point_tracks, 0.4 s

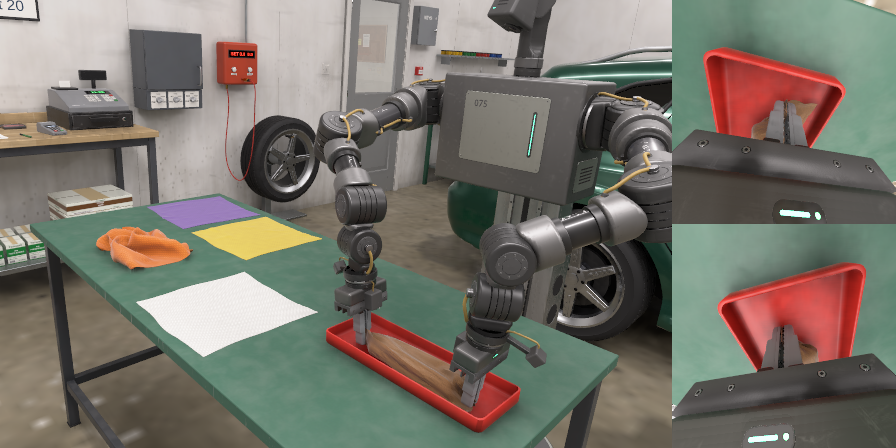R 57 239 1106, 5 96 26, 73 -21 65, 4. L 238 307 928, -10 91 41, -72 22 -66, 4. Base. Camera 1389, 5 -95 -31
0: (359.8, 282.9, 1.075)
1: (357.9, 338.0, 1.098)
2: (365.7, 334.1, 1.114)
10: (483.4, 340.7, 0.880)
11: (465.3, 399.1, 0.921)
12: (472.8, 393.1, 0.936)
base: (0.000, 0.000, 0.000)

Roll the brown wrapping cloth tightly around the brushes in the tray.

0: (359.5, 282.4, 1.075)
1: (355.1, 338.8, 1.093)
2: (367.8, 332.4, 1.119)
10: (484.3, 340.5, 0.879)
11: (463.9, 400.8, 0.915)
12: (475.8, 391.4, 0.940)
